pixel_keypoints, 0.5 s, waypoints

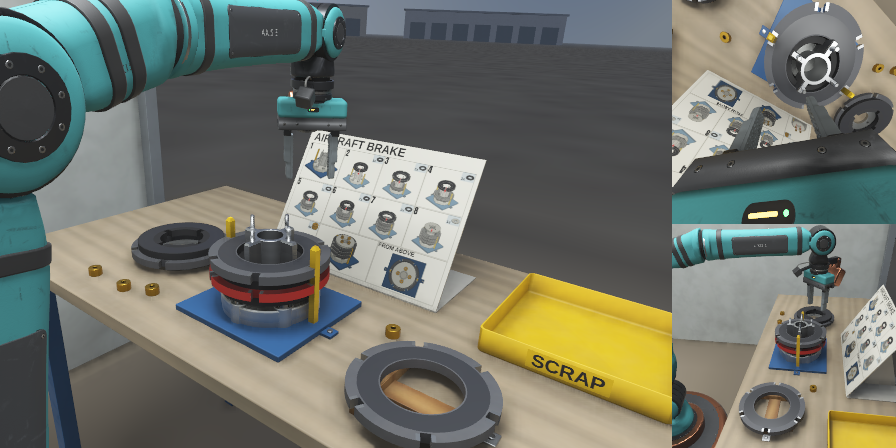R -44 -91 883, -4 93 35, -99 1 -15, 60. Camera 482, 4 -94 -35

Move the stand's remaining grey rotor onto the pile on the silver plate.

R482409529502507527458509527
